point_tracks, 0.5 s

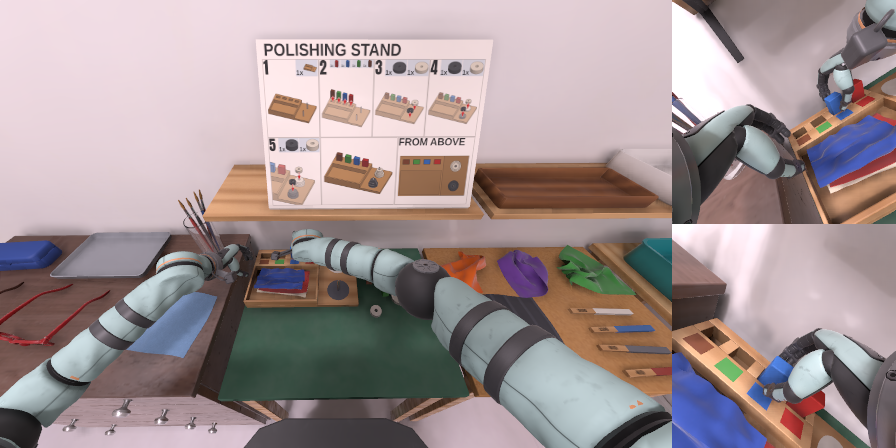R -135 88 738, -25 62 74, -11 -78 62, 36, tips 12 15 105, 17 63 105, 3 63 105. L -252 117 636, 27 56 78, 5 80 -59, 37, tips 13 -15 105, 18 -64 105, 3 -64 106. Base. Head 0 37. Camera 641, 0 -72 -70
0: (298.9, 227.5, 0.649)
1: (294.2, 257.1, 0.721)
2: (294.2, 242.7, 0.756)
3: (0.012, 0.015, 0.105)
4: (0.017, 0.063, 0.105)
5: (0.003, 0.063, 0.105)
10: (217.3, 243.6, 0.542)
11: (244.2, 273.7, 0.619)
12: (247.9, 255.4, 0.653)
13: (0.013, -0.015, 0.105)
14: (0.018, -0.064, 0.105)
15: (0.003, -0.064, 0.106)
base: (0.000, 0.000, 0.000)
head: (-0.002, 0.650)

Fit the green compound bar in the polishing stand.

0: (298.0, 225.4, 0.631)
1: (293.7, 254.5, 0.708)
2: (293.6, 239.0, 0.741)
3: (0.012, 0.014, 0.105)
4: (0.017, 0.064, 0.105)
10: (217.3, 243.7, 0.542)
11: (244.2, 273.6, 0.619)
12: (247.8, 255.5, 0.652)
13: (0.012, -0.015, 0.105)
